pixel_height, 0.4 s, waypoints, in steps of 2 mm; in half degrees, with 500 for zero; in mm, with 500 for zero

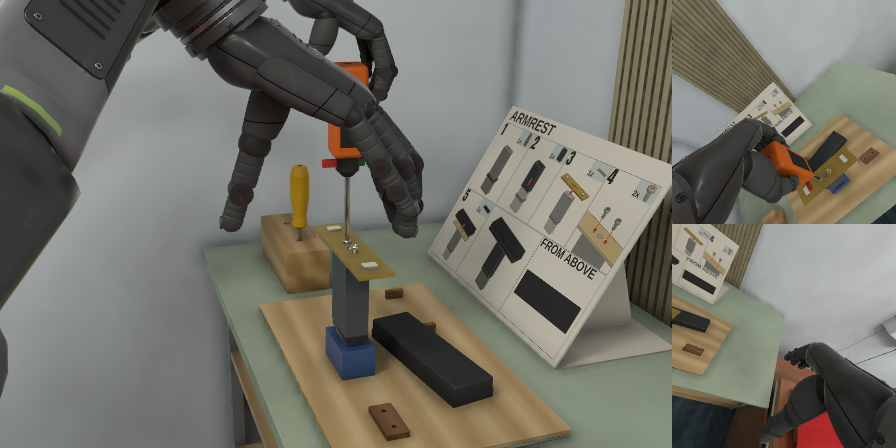R -13 175 507, 0 100 0, 100 0 8, 96, tips 15 -12 123, 21 106 124, 4 106 125, -13 107 122, -28 104 102. L 16 166 883, 0 100 -1, -99 0 -15, 36, tips 16 -21 124, 20 -72 125, 5 -72 125, -12 -71 121, -27 -68 109. Camera 1236, 0 34 94, 100 0 0

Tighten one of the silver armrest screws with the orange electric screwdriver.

R316212530 L349108529500504501484t500463487i500522494m501511497r500506499l500500500
